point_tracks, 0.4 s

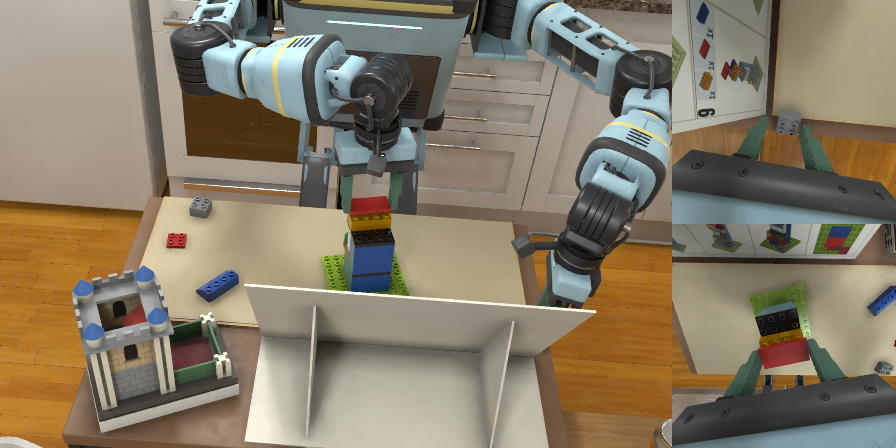R 52 -34 1249, -5 75 66, -98 8 -17, 63. L 318 147 1243, -22 77 59, 19 -56 80, 44. Base. Camera 956, 5 -76 -65
0: (375.2, 137.1, 1.170)
1: (394.7, 198.9, 1.256)
2: (342.5, 203.1, 1.242)
10: (572.9, 260.3, 1.171)
11: (541.6, 305.1, 1.268)
12: (542.4, 332.8, 1.217)
base: (0.000, 0.000, 0.000)

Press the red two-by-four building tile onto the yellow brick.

0: (375.4, 138.6, 1.171)
1: (391.7, 200.4, 1.256)
2: (345.7, 204.0, 1.244)
10: (573.2, 260.4, 1.171)
11: (541.8, 305.2, 1.269)
12: (542.6, 332.9, 1.217)
